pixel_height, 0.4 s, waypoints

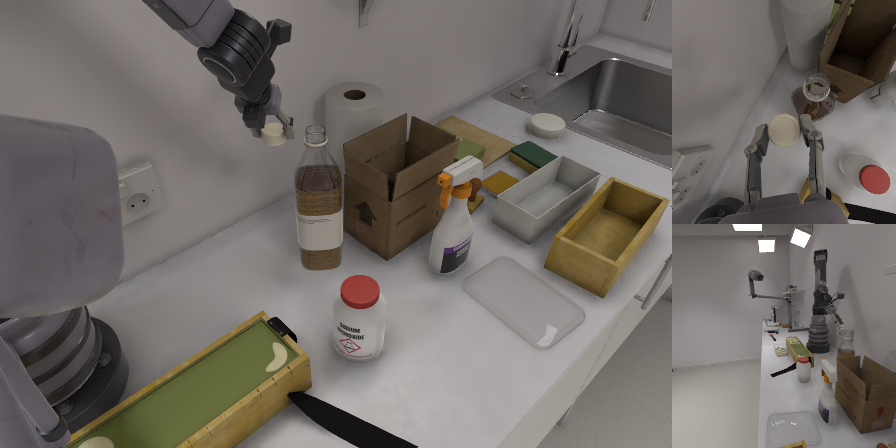R -96 378 644, 7 83 56, 99 0 -13, 36. Camera 678, -1 66 76, 100 1 0

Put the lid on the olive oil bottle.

R277118313500501500493
